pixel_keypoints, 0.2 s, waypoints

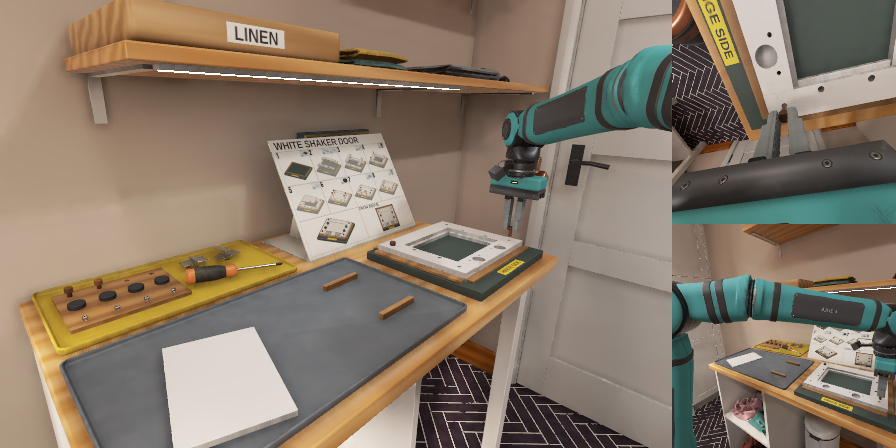R 422 2 932, -1 96 30, -70 -22 68, 11. Base. Camera 352, 1 -95 -30

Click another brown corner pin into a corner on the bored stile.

R680430501676504505668502497 B500500500
